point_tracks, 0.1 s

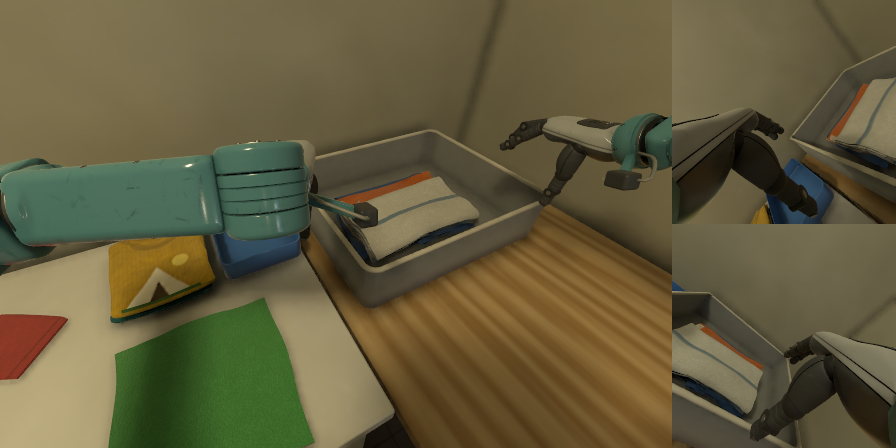R 328 -92 507, -13 44 89, -30 -87 38, 96, tips 16 -12 123, 21 106 124, 4 106 126. L -48 -41 450, -2 42 91, 5 91 -42, 96, tips 15 12 123, 21 -106 124, 4 -106 125. Base. Head -6 41. Camera 503, 0 -75 -66
0: (587.8, 116.6, 0.400)
1: (544.9, 197.8, 0.485)
2: (507.9, 143.4, 0.530)
3: (0.016, -0.012, 0.123)
4: (0.021, 0.106, 0.124)
5: (0.004, 0.106, 0.126)
10: (294.7, 143.9, 0.341)
11: (303.4, 230.8, 0.426)
12: (303.1, 164.4, 0.474)
13: (0.015, 0.012, 0.123)
14: (0.021, -0.106, 0.124)
15: (0.004, -0.106, 0.125)
base: (0.000, 0.000, 0.000)
head: (-0.099, 0.722)

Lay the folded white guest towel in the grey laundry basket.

0: (603.2, 120.5, 0.378)
1: (555.4, 205.0, 0.463)
2: (517.6, 147.2, 0.508)
4: (0.021, 0.105, 0.125)
10: (260.9, 145.2, 0.328)
11: (276.5, 235.0, 0.412)
12: (279.1, 166.4, 0.461)
14: (0.021, -0.105, 0.125)
15: (0.004, -0.107, 0.125)
